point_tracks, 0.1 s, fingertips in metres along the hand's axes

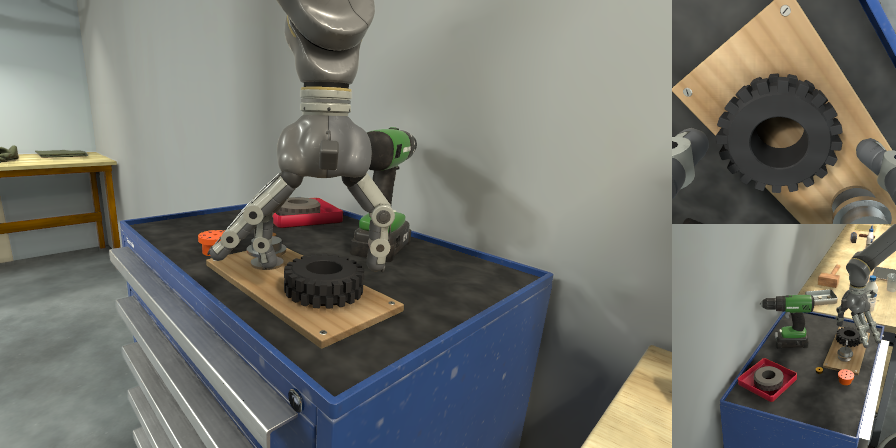R -18 39 507, -3 96 27, -100 -3 -3, 116, tips 0 -71 176, 30 125 157, 0 68 178, -30 125 157. Base. Camera 240, 4 -96 -27
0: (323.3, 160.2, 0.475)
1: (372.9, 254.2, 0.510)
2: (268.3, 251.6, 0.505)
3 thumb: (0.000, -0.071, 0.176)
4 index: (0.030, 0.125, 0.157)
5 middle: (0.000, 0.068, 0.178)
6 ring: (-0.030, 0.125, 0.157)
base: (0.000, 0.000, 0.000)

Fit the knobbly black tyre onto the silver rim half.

0: (323.6, 171.8, 0.479)
1: (370.2, 264.1, 0.514)
2: (271.8, 261.9, 0.509)
3 thumb: (0.000, -0.068, 0.176)
5 middle: (0.000, 0.063, 0.178)
